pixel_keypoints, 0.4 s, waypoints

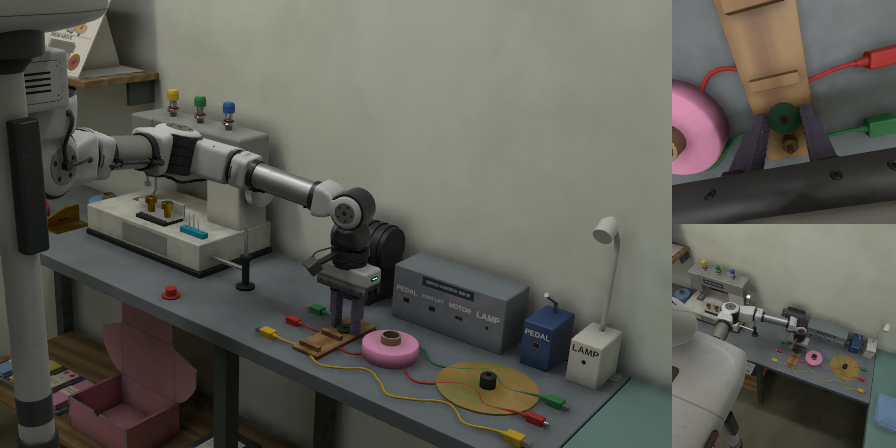R 18 184 1573, -5 95 32, -78 -24 58, 33. Base. Camera 708, 5 -94 -33

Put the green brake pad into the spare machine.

R507518500514615501494604499
